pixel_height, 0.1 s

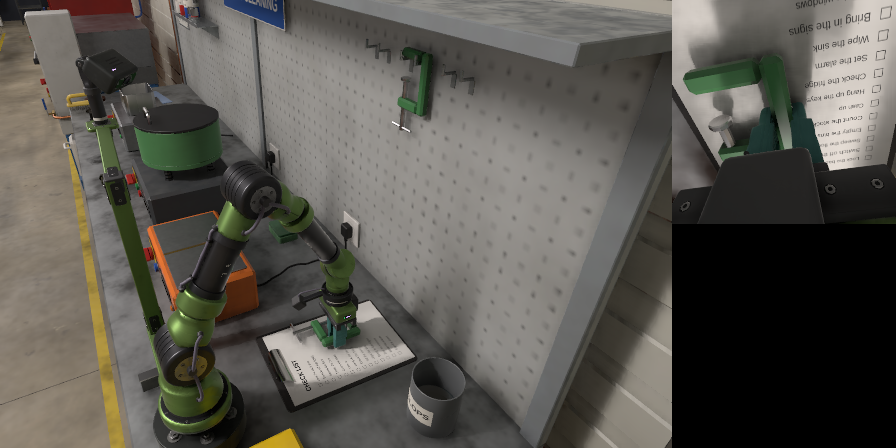R 9 801 757, 0 100 0, 45 0 -90, 18. Camera 826, 0 54 84, 100 -1 0

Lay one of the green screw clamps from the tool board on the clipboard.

R336338019500500500483
